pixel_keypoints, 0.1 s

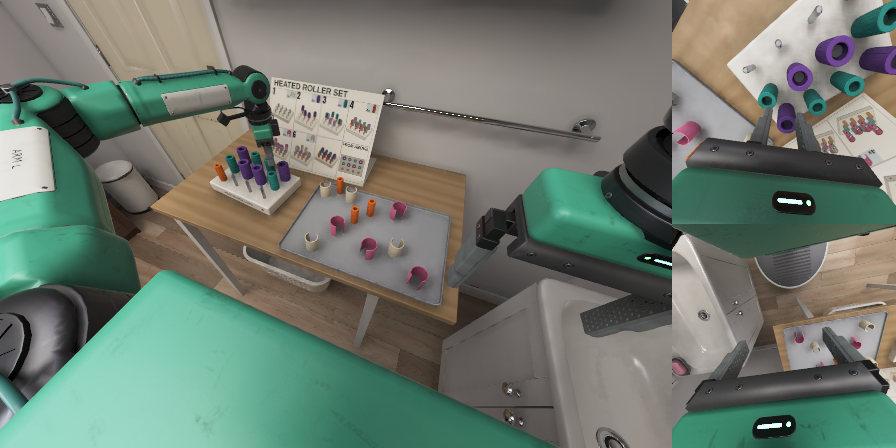R 179 69 214, -1 63 78, -92 -30 24, 110. L -208 -209 711, 0 63 77, -27 -75 61, 34. Camera 557, 0 -63 -77

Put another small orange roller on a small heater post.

R831481500 L446347500453395500454410499
